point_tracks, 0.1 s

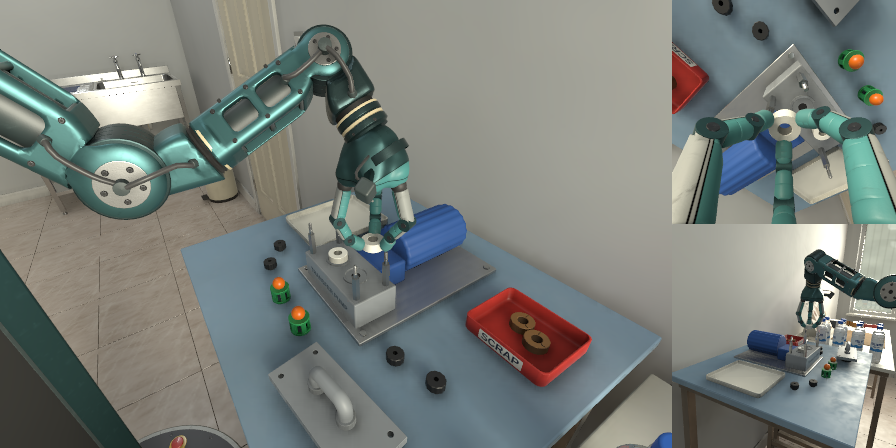R 55 19 502, 7 85 52, -77 -29 57, 27, tips 0 -21 152, 19 11 151, -20 12 152. Base. Camera 435, -6 -85 -52
0: (371.4, 158.2, 0.439)
1: (386.2, 241.1, 0.488)
2: (359.3, 230.9, 0.515)
3: (0.000, -0.021, 0.152)
4: (0.019, 0.011, 0.151)
5: (-0.020, 0.012, 0.152)
base: (0.000, 0.000, 0.000)

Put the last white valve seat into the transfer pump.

0: (359.2, 162.6, 0.455)
1: (369.5, 241.5, 0.508)
2: (354.0, 233.2, 0.529)
3: (0.000, -0.008, 0.146)
4: (0.005, 0.002, 0.144)
5: (-0.005, 0.002, 0.144)
